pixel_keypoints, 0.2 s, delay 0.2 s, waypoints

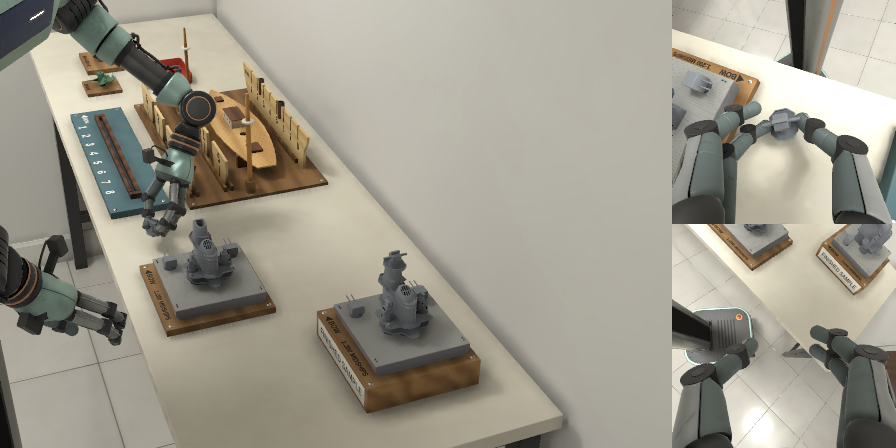R -332 142 1350, 37 44 82, 91 -1 -41, 57, tips 0 -38 145, 12 37 147, -12 37 147. L -349 -1 1911, -35 94 -4, -68 -23 69, 30, tips 0 20 146, 12 -33 147, -12 -21 148. Base. Camera 1041, 1 -86 -52

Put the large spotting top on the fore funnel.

R202605500232653500281656499t500500500i500500500m500500500 L341386481318474477330479484t500490497i500500500m500517494 B500500500
